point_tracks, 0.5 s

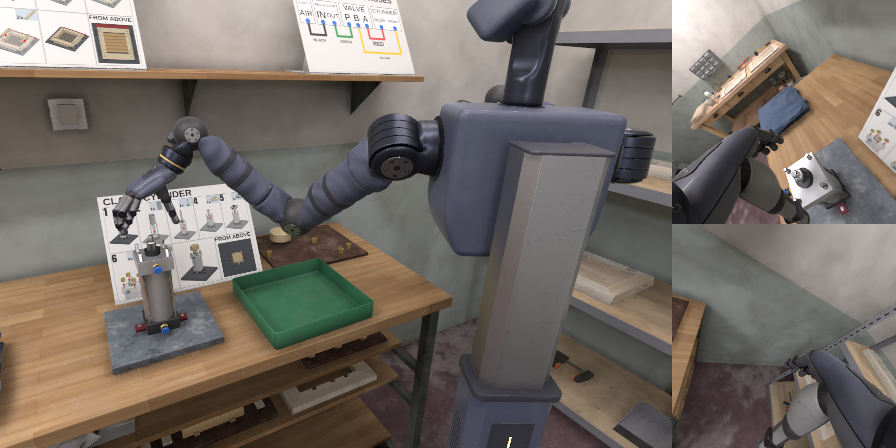R 421 -195 1299, -4 93 37, 5 -37 93, 96, tips 15 -12 123, 21 106 124, 4 106 125, -13 107 122, -28 104 102. L -418 -3 943, -4 93 38, 86 -17 49, 96, tips 15 8 124, 21 -105 124, 4 -102 125, -13 -102 121, -27 -100 105. Camera 647, 4 -93 -37
0: (477.4, 120.6, 1.255)
1: (476.1, 164.5, 1.245)
2: (466.5, 155.9, 1.353)
3: (0.015, -0.012, 0.123)
4: (0.021, 0.106, 0.124)
5: (0.004, 0.106, 0.125)
6: (-0.013, 0.107, 0.122)
7: (-0.028, 0.104, 0.102)
10: (141.5, 169.8, 0.898)
11: (175.8, 217.6, 0.971)
12: (120.3, 226.1, 0.915)
13: (0.015, 0.008, 0.124)
14: (0.021, -0.105, 0.124)
15: (0.004, -0.102, 0.125)
16: (-0.013, -0.102, 0.121)
17: (-0.027, -0.100, 0.105)

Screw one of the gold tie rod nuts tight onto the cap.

0: (477.3, 120.5, 1.255)
1: (476.0, 164.5, 1.245)
2: (466.5, 155.9, 1.353)
10: (141.3, 170.3, 0.898)
11: (174.9, 218.1, 0.971)
12: (121.1, 226.4, 0.916)
13: (0.015, 0.009, 0.125)
14: (0.021, -0.102, 0.125)
15: (0.004, -0.101, 0.125)
17: (-0.028, -0.101, 0.104)
